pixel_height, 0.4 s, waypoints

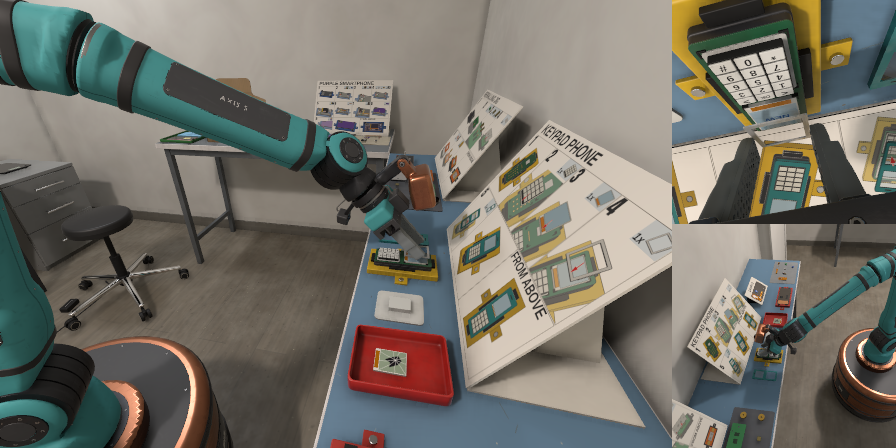R 151 327 503, 68 72 -15, 22 0 98, 41. Camera 380, -1 48 88, 100 2 0

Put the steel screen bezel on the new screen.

R415247048500500500460
